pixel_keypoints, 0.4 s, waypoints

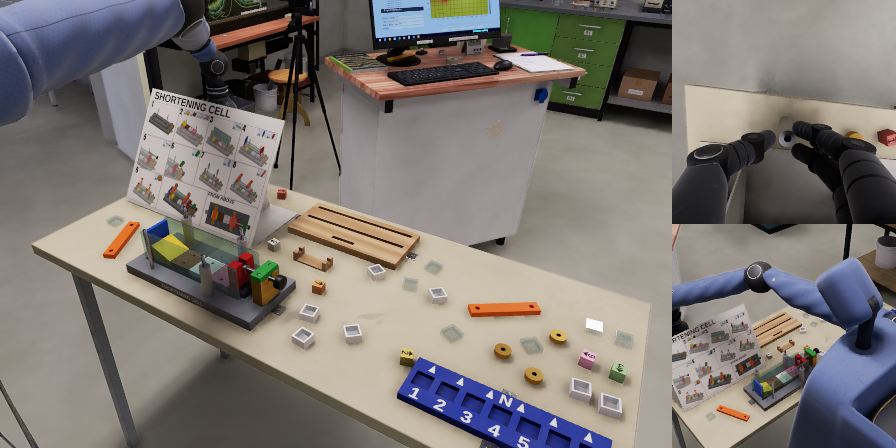R -329 -212 1531, 2 86 52, 89 23 -40, 19, tips 0 -21 176, 15 20 178, -15 21 178. Base. Camera 727, 2 -85 -53

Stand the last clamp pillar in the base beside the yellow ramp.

R385340503387396501394398504t500504501i500496500m500494500
